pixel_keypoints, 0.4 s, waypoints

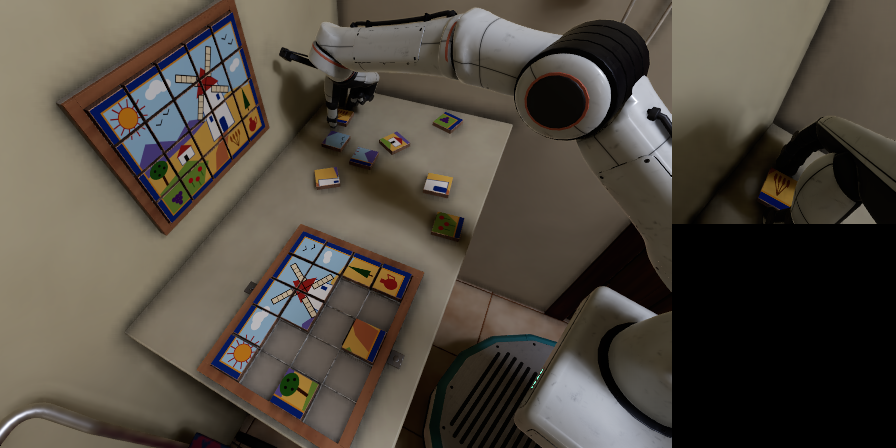R 10 -301 946, -9 51 86, 40 -77 50, 61, tips 21 26 176, 34 109 178, 9 108 178, -14 57 93, -31 55 85. Base. Camera 1437, -8 -60 -79

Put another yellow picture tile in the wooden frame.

R508274503498345505509321500t500507500i500495500m500495500r500500500l501500499 B500500500
